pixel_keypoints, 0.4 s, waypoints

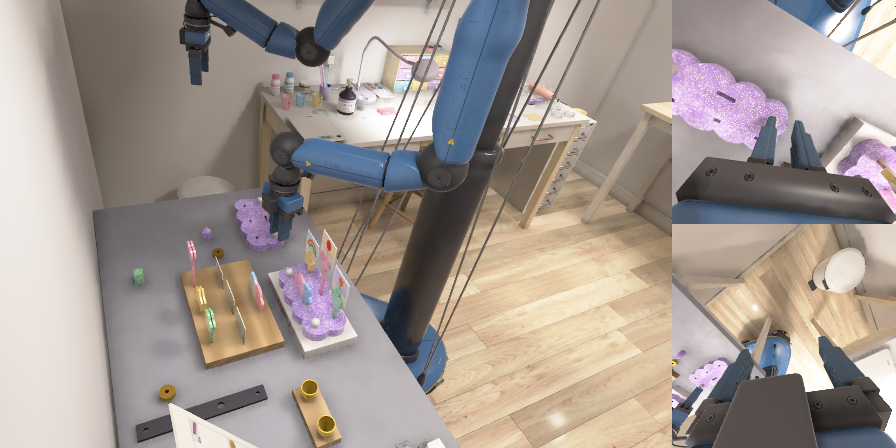R -379 -419 1256, -14 78 61, -5 -62 78, 94. L -136 18 1083, -15 78 61, 65 54 -53, 23. Base. Camera 742, 14 -78 -61

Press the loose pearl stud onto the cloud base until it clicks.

R361208500359286500368264500 L446456509448525507437508510 B500500500
